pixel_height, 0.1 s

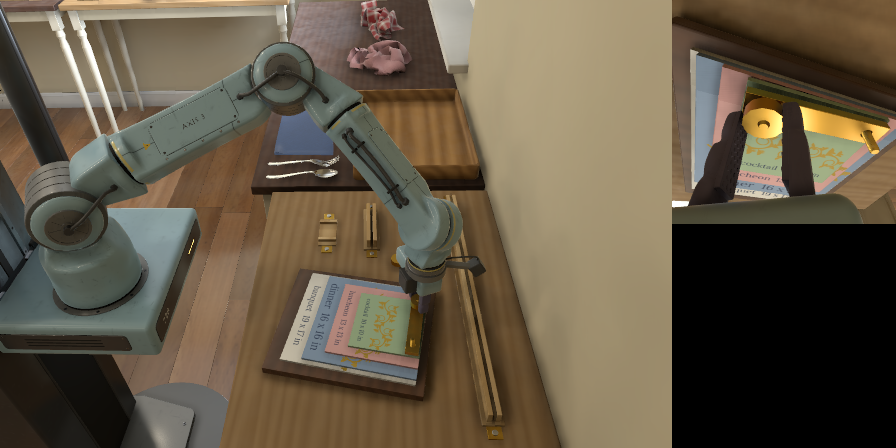R 129 755 642, 0 100 -1, 32 -1 -95, 28. Base. Camera 819, -2 65 76, 100 4 0

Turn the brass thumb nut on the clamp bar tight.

R420303065500513500472 B500500500
